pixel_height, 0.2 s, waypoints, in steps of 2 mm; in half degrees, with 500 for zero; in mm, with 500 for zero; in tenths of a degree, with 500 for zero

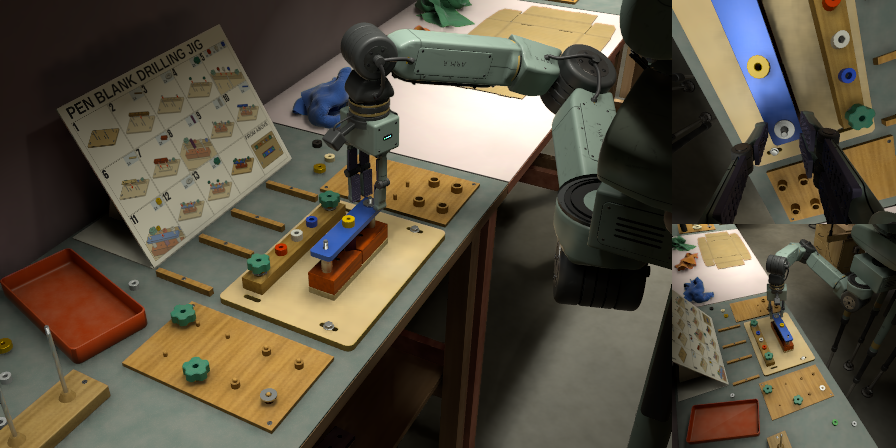R 34 704 1132, 0 100 0, -63 0 77, 35. Base. Camera 1668, -2 56 83, 100 3 0

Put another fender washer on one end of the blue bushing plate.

R365187493
